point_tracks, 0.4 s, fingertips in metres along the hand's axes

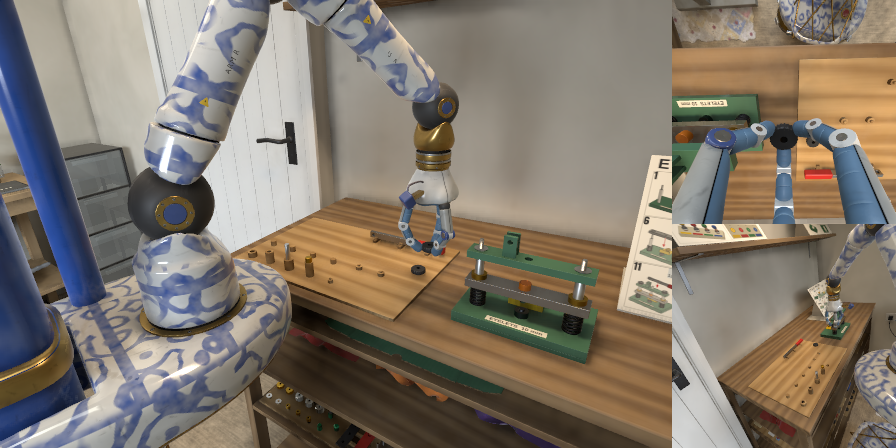R 176 39 750, 5 92 38, -37 -33 87, 24, tips 0 -20 146, 17 10 146, -18 10 146. Base. Camera 464, -6 -92 -38
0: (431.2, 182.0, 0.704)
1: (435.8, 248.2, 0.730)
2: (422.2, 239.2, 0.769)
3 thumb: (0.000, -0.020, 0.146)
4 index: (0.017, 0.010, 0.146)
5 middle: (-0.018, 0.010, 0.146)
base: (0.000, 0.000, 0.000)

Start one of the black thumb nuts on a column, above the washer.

0: (480.3, 145.9, 0.641)
1: (480.3, 218.3, 0.673)
2: (468.5, 212.8, 0.699)
3 thumb: (0.000, -0.006, 0.139)
4 index: (0.000, 0.000, 0.136)
5 middle: (0.001, -0.001, 0.136)
